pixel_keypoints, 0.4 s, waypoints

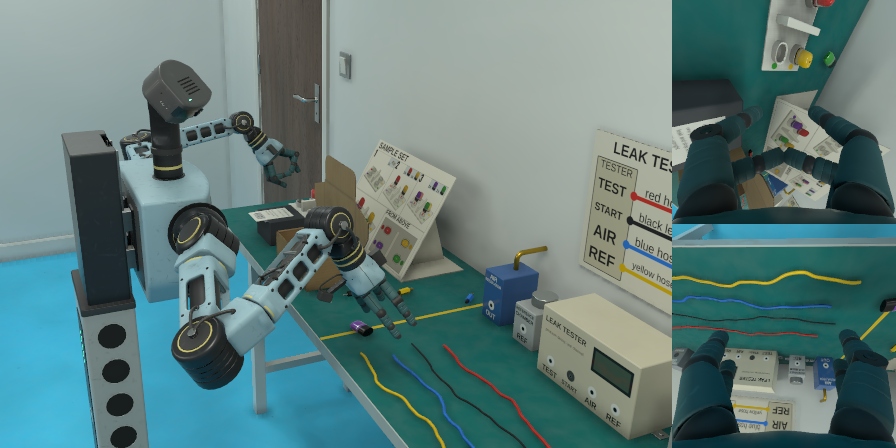R 97 169 1406, 50 76 42, -38 -25 89, 112, tips 19 -66 131, 19 66 131, -19 66 131, -19 -66 131. L -133 -144 2239, 66 69 31, 62 -73 29, 47, tips 19 33 131, 19 -30 131, -19 -7 108, -19 7 108. Base. Camera 831, 1 -93 -36

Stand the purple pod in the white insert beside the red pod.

R519562500566650500535613500t500500500i500500500m500500500r500500500 L432389445465433432443451451i500499501m500502499r500498499 B500500500
